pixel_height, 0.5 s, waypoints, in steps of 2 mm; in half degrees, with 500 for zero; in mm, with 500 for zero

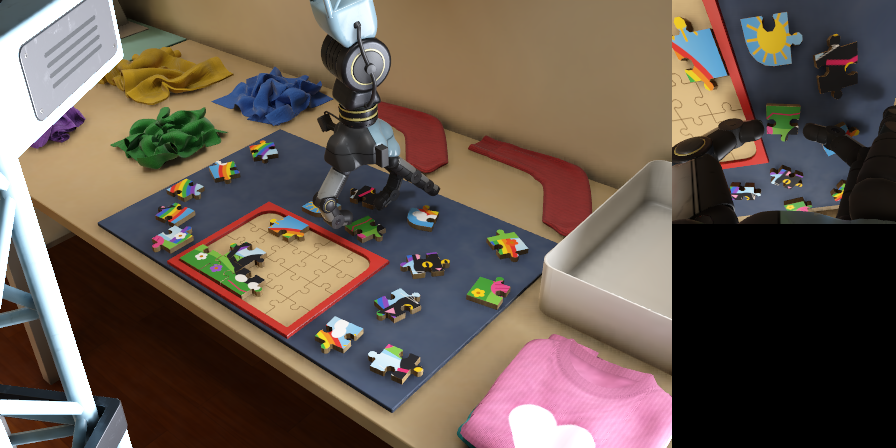R 15 718 1078, 2 100 1, 82 -2 57, 47, tips 0 -37 158, 30 125 157, 0 34 160, -30 125 157. Camera 1520, -2 56 83, 100 4 0

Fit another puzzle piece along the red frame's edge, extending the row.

R363222391500501500501t500501500i500500500m500499500r500500500
